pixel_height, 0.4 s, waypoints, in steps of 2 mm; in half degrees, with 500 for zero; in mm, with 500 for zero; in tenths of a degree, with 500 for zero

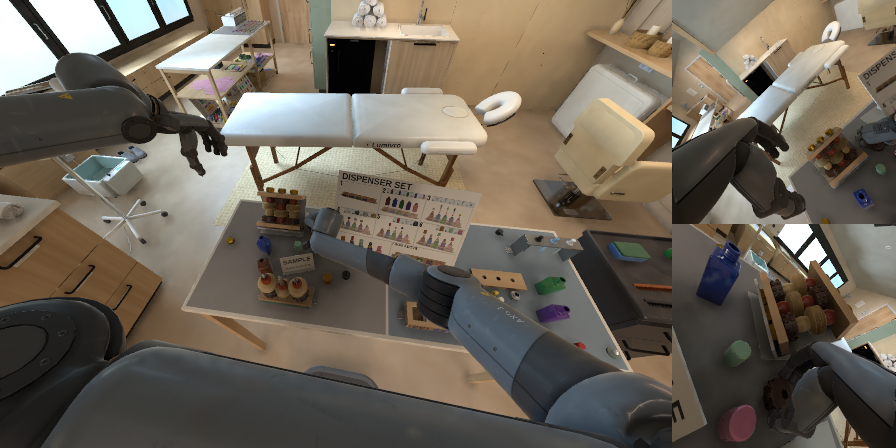R -69 694 484, 14 99 10, -59 0 80, 46, tips 16 17 123, 26 79 125, 6 80 125, -15 74 121. L -305 337 454, 0 100 -1, -25 -1 -97, 63, tips 17 -7 124, 27 -86 125, 6 -87 125, -16 -86 121. Base. Camera 1579, 0 79 61, 100 0 0

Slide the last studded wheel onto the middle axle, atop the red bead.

R316231450500500500485t501512498i499491499m500494499r500499500 L209158621500500500501t500500500i500500500m500500500r500500500 B500500500
